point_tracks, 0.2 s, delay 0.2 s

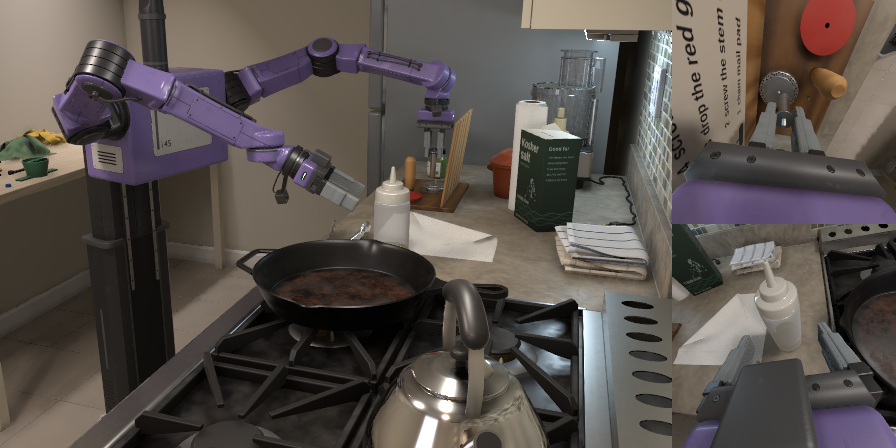R 37 -58 1391, 87 49 2, -15 32 -94, 92. L 276 -200 1911, -1 95 31, -95 -11 30, 24. Base. Camera 1428, 0 -95 -31
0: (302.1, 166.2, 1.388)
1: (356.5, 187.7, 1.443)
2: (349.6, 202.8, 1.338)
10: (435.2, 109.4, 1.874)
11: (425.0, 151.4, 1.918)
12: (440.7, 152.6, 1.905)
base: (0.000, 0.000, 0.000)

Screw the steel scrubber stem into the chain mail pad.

0: (301.8, 165.7, 1.389)
1: (356.1, 187.2, 1.444)
2: (349.2, 202.2, 1.339)
10: (438.1, 110.0, 1.870)
11: (432.4, 152.5, 1.911)
12: (439.8, 153.0, 1.904)
